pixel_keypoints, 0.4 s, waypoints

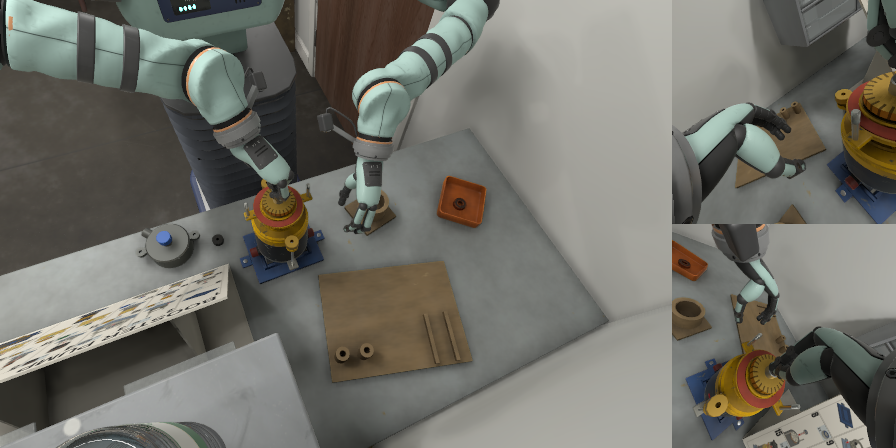R -97 -52 613, -7 45 89, 73 64 -26, 0, tips 14 39 103, 20 39 104, 6 38 103. L 20 -18 672, -38 50 78, -30 -86 41, 41, tips 12 -12 104, 20 -66 105, 5 -65 106. Base. Camera 760, 8 -45 -89

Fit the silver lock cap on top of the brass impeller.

R434389524435450520443461520t501515493i496493497m499495497 L542424500505461502516509499t500500500i500500500m500499500 B500500500
